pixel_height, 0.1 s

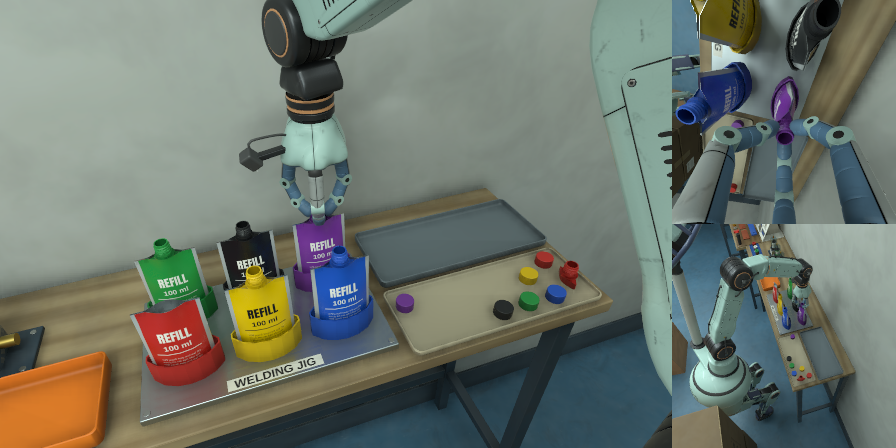R -41 370 518, -1 100 0, -6 0 100, 14, tips 0 -14 145, 14 8 145, -12 8 145. Camera 523, -3 61 79, 100 4 0

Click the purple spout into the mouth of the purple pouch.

R318221131499500500499t500524485i470483477m530482475
